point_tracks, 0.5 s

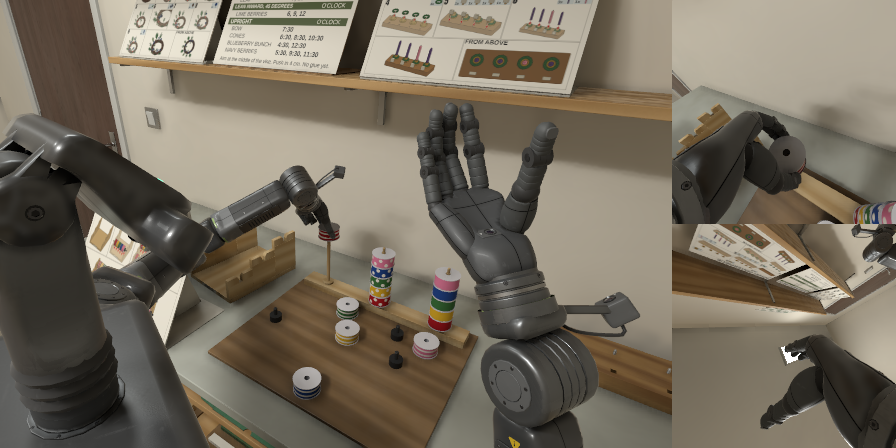R 145 -89 359, -8 -91 -42, -27 -38 88, 96, tips 15 -12 123, 21 106 124, 4 106 125, -13 107 122, -28 104 102. L -21 12 1094, 40 77 49, 26 42 -87, 53, tips 15 -10 124, 24 -78 125, 7 -79 125, -10 -43 56, -22 -42 51. Base. Camera 692, 2 -90 -43
0: (485.0, 241.9, 0.409)
1: (542.7, 136.4, 0.308)
2: (460.1, 115.2, 0.410)
3: (0.015, -0.012, 0.123)
4: (0.021, 0.106, 0.124)
5: (0.004, 0.106, 0.125)
6: (-0.013, 0.107, 0.122)
7: (-0.028, 0.104, 0.102)
10: (308.4, 192.1, 1.035)
11: (330.7, 233.3, 1.062)
12: (324.2, 221.9, 1.125)
13: (0.015, -0.010, 0.124)
14: (0.024, -0.078, 0.125)
15: (0.007, -0.079, 0.125)
16: (-0.010, -0.043, 0.056)
17: (-0.022, -0.042, 0.051)
base: (0.000, 0.000, 0.000)

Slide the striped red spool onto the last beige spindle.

0: (485.1, 242.0, 0.409)
1: (542.7, 136.4, 0.308)
2: (460.2, 115.3, 0.411)
10: (308.8, 211.8, 1.059)
11: (329.9, 250.2, 1.093)
12: (324.9, 240.5, 1.144)
13: (0.016, -0.023, 0.123)
14: (0.023, -0.072, 0.125)
15: (0.007, -0.072, 0.124)
16: (-0.010, -0.042, 0.056)
17: (-0.021, -0.042, 0.051)
